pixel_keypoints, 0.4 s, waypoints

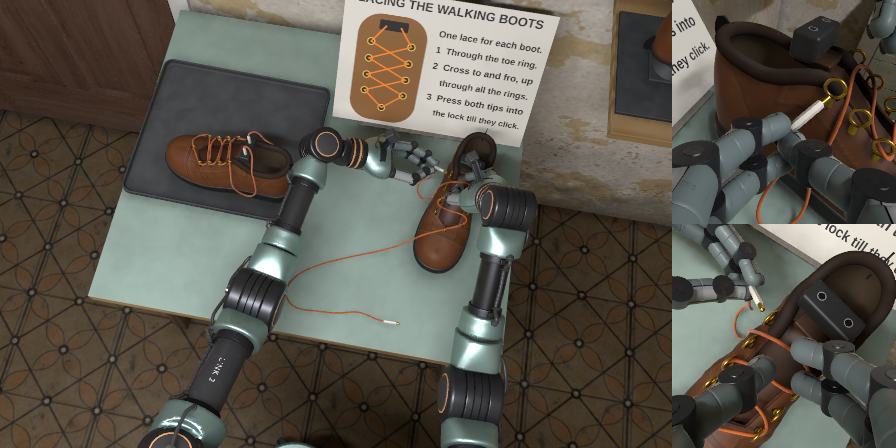R 250 -74 1345, -10 -21 97, 91 -42 1, 8, tips 0 -13 145, 12 12 147, -12 12 146. L 187 -116 1421, 92 13 36, 6 88 -47, 0, tips 0 5 146, 12 -4 148, -12 0 146. Base. Camera 2144, 1 -36 -93

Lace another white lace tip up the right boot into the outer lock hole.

R647457501623445501633438501t500500500i500499500m500500500 L537400500591420500590407500t500494497i500507497m500502499 B500500500
